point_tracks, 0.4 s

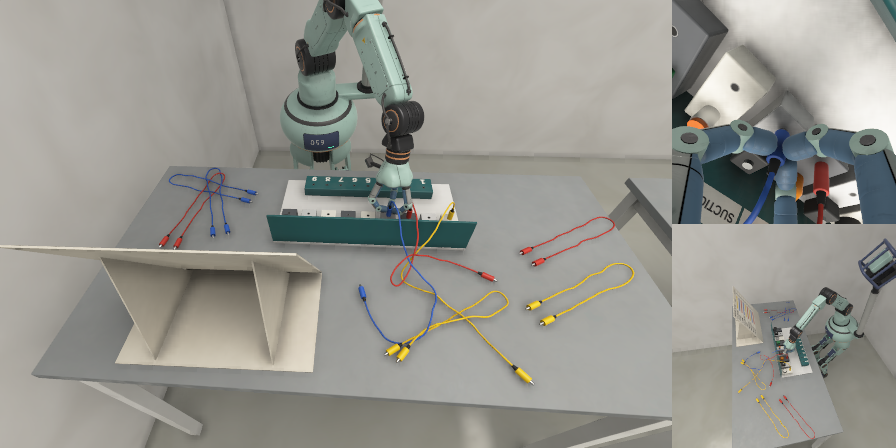R 148 -35 876, -3 83 56, 98 -10 19, 9, tips 0 -15 132, 7 4 130, -11 8 133. Base. Camera 688, -2 -67 -74
0: (394.3, 170.0, 0.809)
1: (383.7, 210.6, 0.873)
2: (393.5, 209.7, 0.879)
3: (0.000, -0.015, 0.132)
4: (0.007, 0.004, 0.130)
5: (-0.011, 0.008, 0.133)
base: (0.000, 0.000, 0.000)

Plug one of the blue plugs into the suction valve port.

0: (394.6, 169.9, 0.801)
1: (380.2, 210.4, 0.867)
2: (397.1, 208.7, 0.876)
3: (0.000, -0.022, 0.133)
4: (0.019, 0.011, 0.132)
5: (-0.020, 0.011, 0.132)
